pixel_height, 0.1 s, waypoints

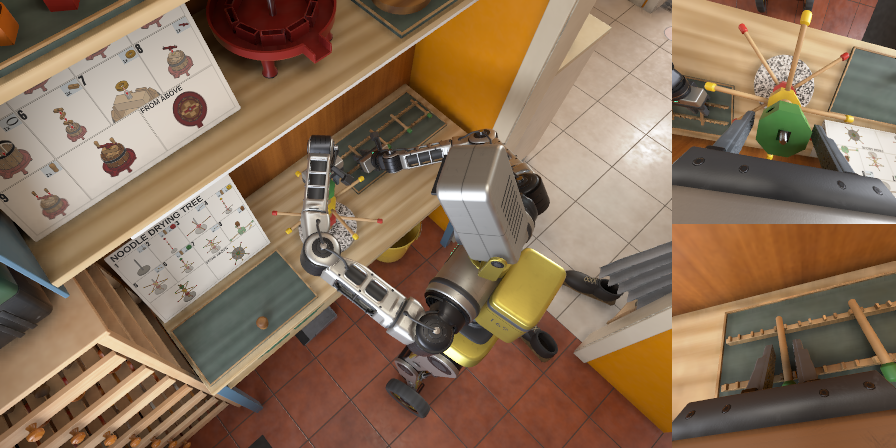R 57 1442 988, -50 64 58, 75 0 66, 26. L -58 1197 704, 0 100 0, -77 0 -64, 78. Base. Camera 1471, -2 90 44, 100 2 0

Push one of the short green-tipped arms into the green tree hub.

R359154029500500500500 L323188273499501500500 B500500500
